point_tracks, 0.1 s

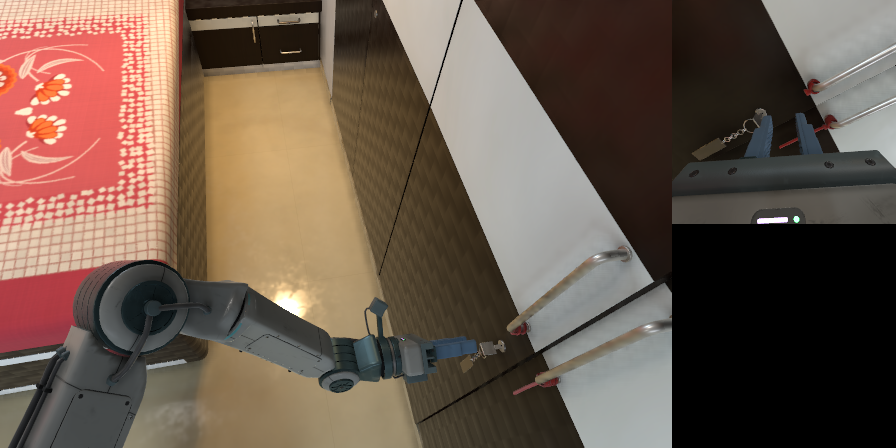R 223 210 700, 99 -11 12, 10 -13 -99, 28. Camera 1644, 4 -54 -84
0: (396.4, 354.3, 0.685)
1: (457.7, 341.8, 0.724)
2: (469.3, 346.3, 0.676)

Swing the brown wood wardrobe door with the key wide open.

0: (400.0, 350.9, 0.661)
1: (462.5, 335.3, 0.701)
2: (475.9, 344.6, 0.653)
